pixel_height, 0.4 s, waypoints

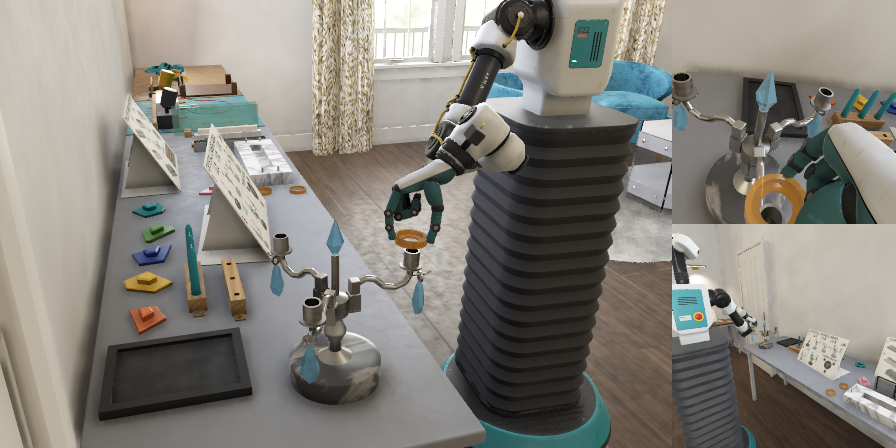R 132 428 937, -9 92 -38, -99 -3 16, 34, tips 16 13 125, 15 79 125, 6 45 63, -10 43 56, -22 42 51. Base. Camera 697, 0 40 92, 100 0 0

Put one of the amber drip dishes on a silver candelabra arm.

R412237262499499499485t500515498i501485498m500500500r500499500l501499501 B500500500
